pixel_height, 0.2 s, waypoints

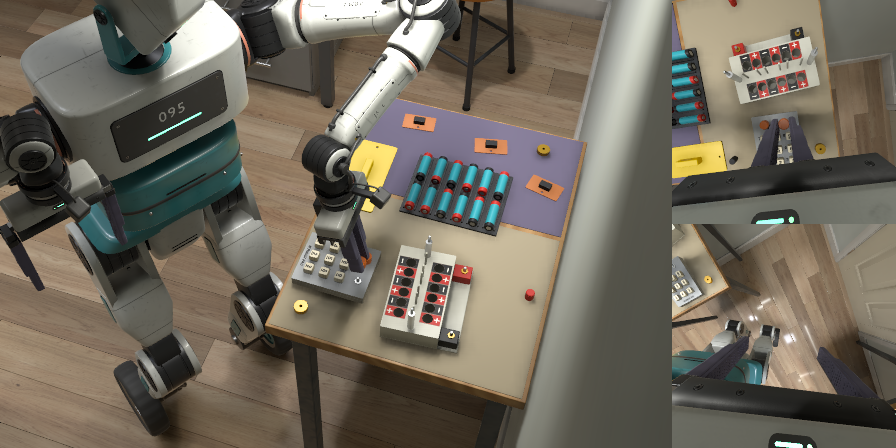R -408 1091 761, 0 100 0, -80 0 -59, 128. L 19 1288 888, 20 98 -7, -34 0 -94, 19. Base. Camera 1384, -1 80 60, 100 2 0

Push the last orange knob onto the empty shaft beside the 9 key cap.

R078256293 L356260090500500500481 B500500500
